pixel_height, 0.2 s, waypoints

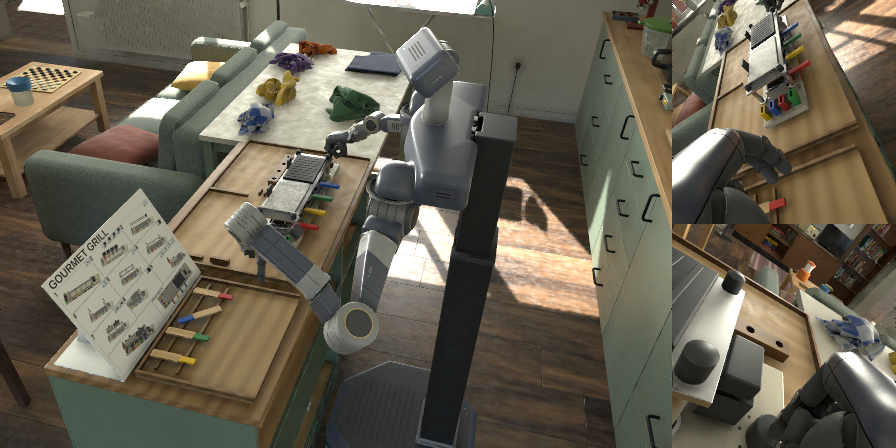R 12 1091 1962, -22 97 6, -85 -22 48, 0, tips 21 44 80, 17 49 125, 6 43 75, -10 40 66, -23 39 59. L -147 923 1126, 0 100 0, -1 0 -100, 66, tips 15 -6 125, 24 -88 126, 6 -87 125, -10 -40 66, -21 -39 59. Base. Camera 1154, 2 58 82, 100 -3 0

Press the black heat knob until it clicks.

R331164038498499496500t500500499i500499500m500500500r500500500l500501500 L262265232500500500500t500501500i500500500m500501500r500500500l500500500 B500500500
